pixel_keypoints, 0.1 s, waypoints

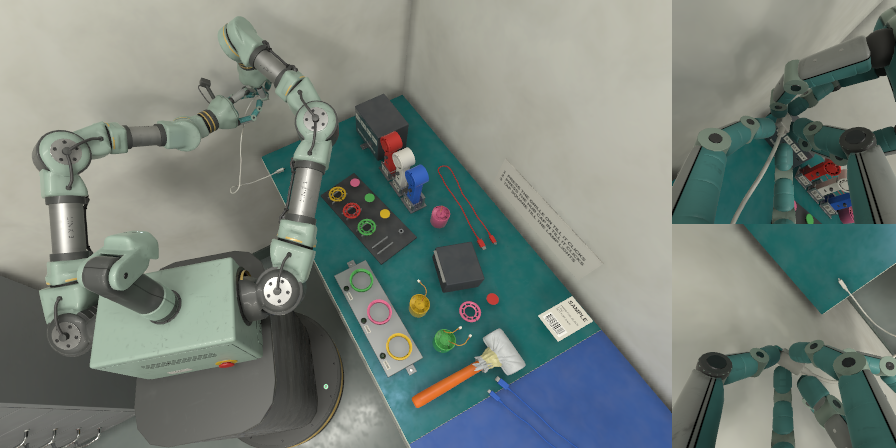R -212 -397 1102, 5 13 99, -73 68 -5, 12, tips 0 -13 145, 14 6 146, -13 6 146. L -237 -371 1096, 67 -57 48, 31 -37 -87, 20, tips 0 18 147, 16 -9 146, -15 -9 147. Base. Camera 1116, -8 -46 -88

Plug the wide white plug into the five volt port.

R415265500429294500424301500t500500500i489498495m511499495 L387335503420301499419317506t500500501i500500501m500500500 B500500501
